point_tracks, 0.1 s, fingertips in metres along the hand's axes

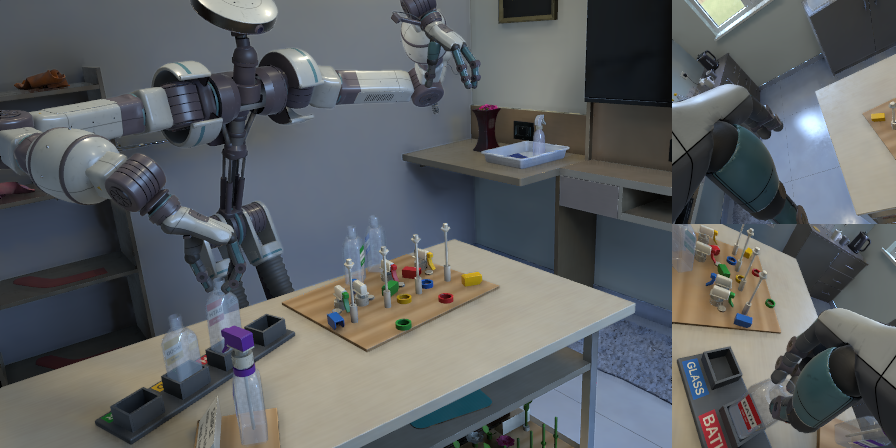R -234 116 1224, 9 95 31, 100 -10 1, 14, tips 22 40 153, 34 75 154, 9 74 154. L 317 -398 1731, 9 95 31, -68 -17 72, 119, tips 21 14 152, 30 -130 154, 6 -130 154. Base. Camera 656, -9 -95 -31
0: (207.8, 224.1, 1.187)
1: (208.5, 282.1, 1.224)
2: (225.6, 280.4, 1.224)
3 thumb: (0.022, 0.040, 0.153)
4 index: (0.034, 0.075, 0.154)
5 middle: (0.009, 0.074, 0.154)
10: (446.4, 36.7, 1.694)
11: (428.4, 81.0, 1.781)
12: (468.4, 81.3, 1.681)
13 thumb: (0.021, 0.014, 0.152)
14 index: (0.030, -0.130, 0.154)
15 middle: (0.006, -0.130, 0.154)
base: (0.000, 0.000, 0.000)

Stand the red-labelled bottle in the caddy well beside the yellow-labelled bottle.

0: (207.7, 226.6, 1.188)
1: (211.9, 284.1, 1.225)
2: (222.0, 283.1, 1.226)
3 thumb: (0.023, 0.053, 0.149)
4 index: (0.032, 0.068, 0.152)
5 middle: (0.008, 0.068, 0.151)
10: (446.2, 36.6, 1.694)
11: (428.3, 81.0, 1.781)
12: (468.3, 81.2, 1.681)
